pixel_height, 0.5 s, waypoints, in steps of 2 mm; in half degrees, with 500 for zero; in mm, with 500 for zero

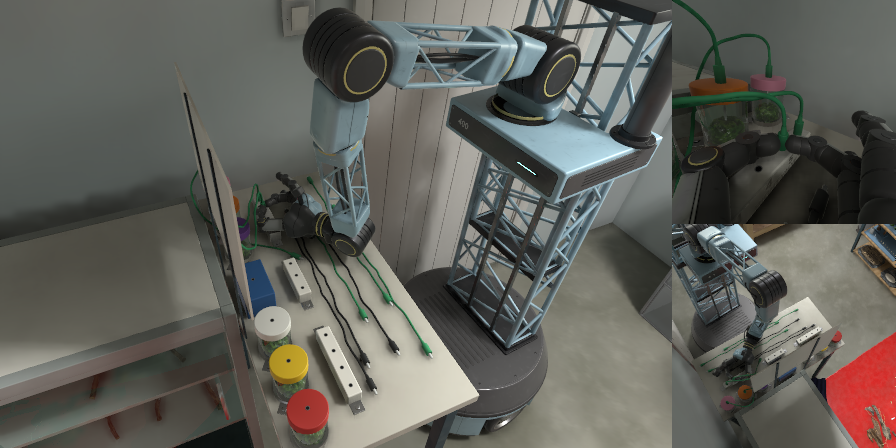R -182 787 946, -85 12 52, 52 -5 85, 5, tips 0 -16 158, 30 95 177, 0 11 160, -30 94 176. Camera 1678, 1 67 74, 100 -1 0

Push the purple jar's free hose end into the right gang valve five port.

R263205446500500499495t500500500i500500500m500500500r500500500
